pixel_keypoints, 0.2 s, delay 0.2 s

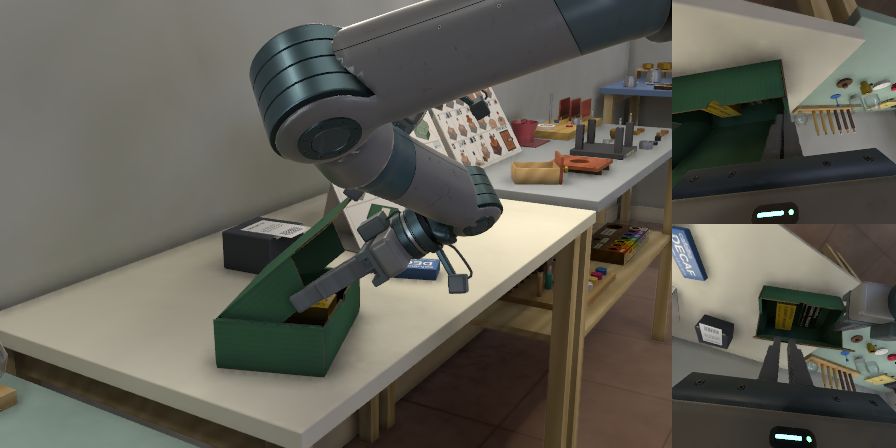R 29 -52 1182, -51 78 35, -23 27 -93, 14. L -44 101 1082, -80 50 34, -23 26 -94, 2. Base. Camera 1278, -2 -96 -27

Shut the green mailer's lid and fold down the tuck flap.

R570369503528464504522473501 L540546500465613503469606499
